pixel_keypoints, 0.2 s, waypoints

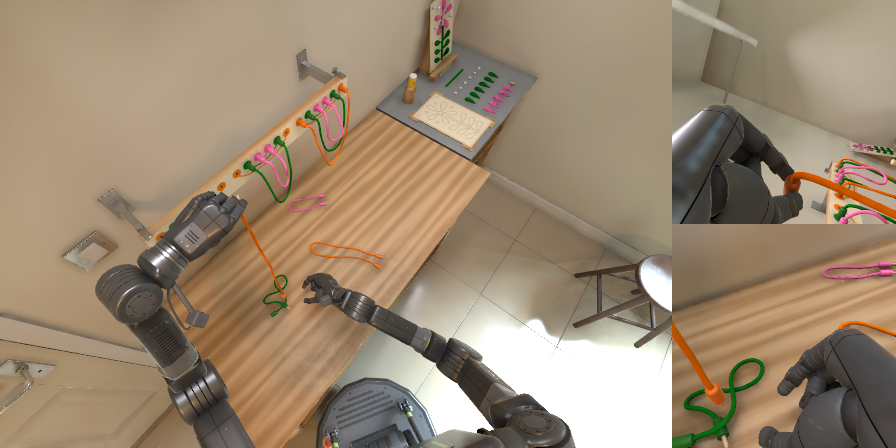R -96 221 1057, -69 44 58, -16 -87 47, 18, tips 15 24 125, 15 70 126, 6 44 74, -10 40 66, -21 39 59. L -184 -31 615, 20 -46 86, -71 53 45, 2, tips 13 -34 124, 16 -58 126, 6 -45 64, -10 -43 56, -22 -41 51. Base. Camera 1100, -2 -48 -88

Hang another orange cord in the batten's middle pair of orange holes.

R484582500461611499460590503t500500499i500500500m500500500r500500500l500500500 L367522499399478498404470502t501490497i502510497m500500500r500501500l501501500 B500501500
